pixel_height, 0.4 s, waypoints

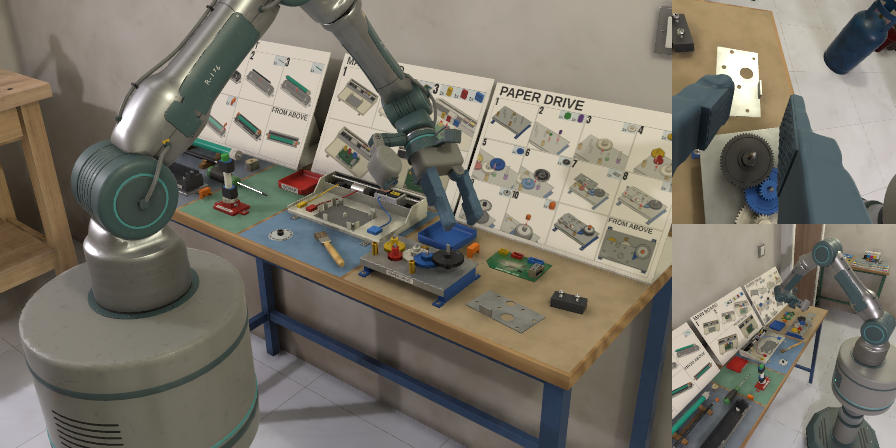R 166 602 1163, 24 61 -76, -91 -14 -39, 38. Base. Camera 741, -3 46 89, 100 6 0

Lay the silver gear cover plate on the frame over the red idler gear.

R454228129513559500506 B500500500
